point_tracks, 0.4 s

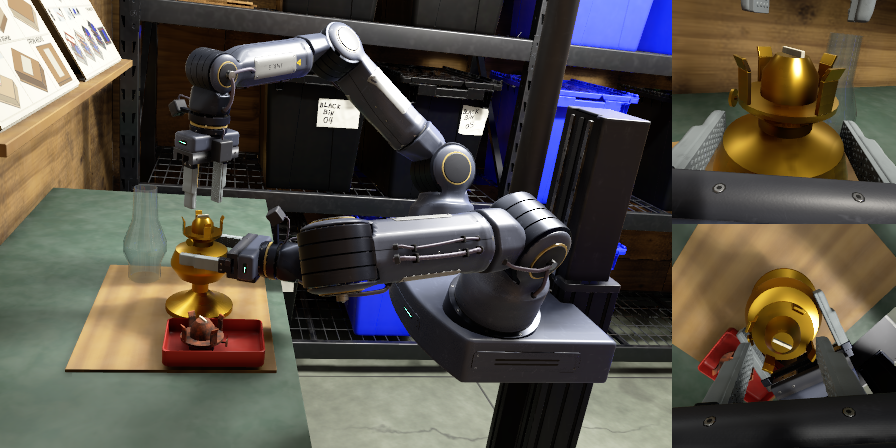R -235 -46 1121, -14 93 33, 56 -20 80, 54. L -249 45 1149, -98 -13 16, 20 -30 93, 99. Camera 561, 11 -94 -32
0: (207.4, 130.6, 1.081)
1: (187.1, 200.6, 1.091)
2: (217.5, 193.6, 1.151)
10: (261.5, 257.2, 1.129)
11: (210.8, 237.3, 1.205)
12: (184.6, 259.2, 1.094)

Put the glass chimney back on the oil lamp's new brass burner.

0: (215.3, 124.5, 1.100)
1: (186.0, 189.6, 1.111)
2: (210.3, 182.4, 1.177)
10: (261.3, 257.4, 1.130)
11: (209.6, 238.5, 1.200)
12: (185.6, 258.6, 1.098)
